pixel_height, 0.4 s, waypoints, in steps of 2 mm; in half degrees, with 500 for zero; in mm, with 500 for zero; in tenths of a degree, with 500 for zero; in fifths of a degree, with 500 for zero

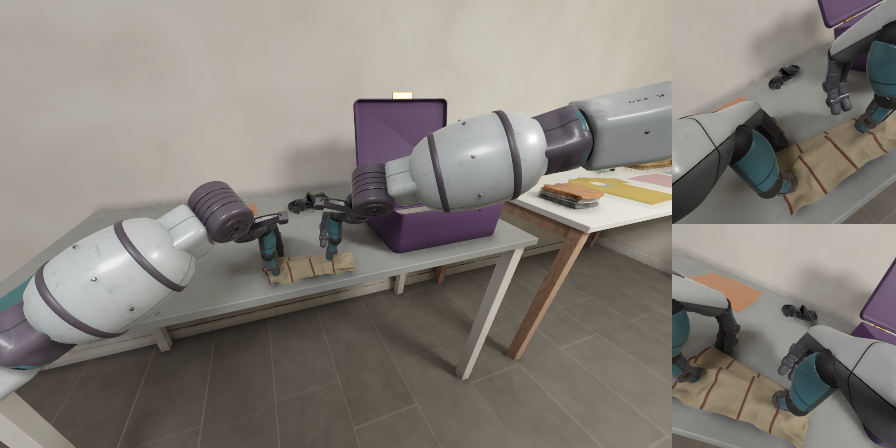R -21 365 556, -21 98 3, -21 -8 97, 30, tips 22 33 154, 30 83 155, 5 83 155. L -159 383 524, 16 98 10, 14 8 -99, 50, tips 21 -23 153, 30 -93 155, 5 -94 154. Base. Head -16 28. Camera 1211, 0 47 88, 100 0 0

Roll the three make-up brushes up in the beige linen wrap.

R327247422500500500507t500497500i500503500m500503500 L275260413500500500507t500504500i500497500m500497500 B500500500
